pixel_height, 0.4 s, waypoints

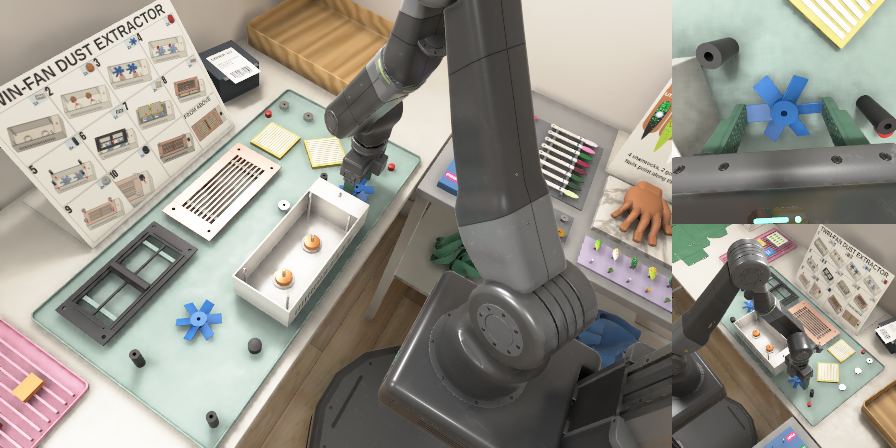R 141 771 645, 0 100 -1, 53 1 85, 76. Base. Camera 790, 10 82 57, 99 -12 0

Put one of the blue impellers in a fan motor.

R363155124500500500485 B500500500
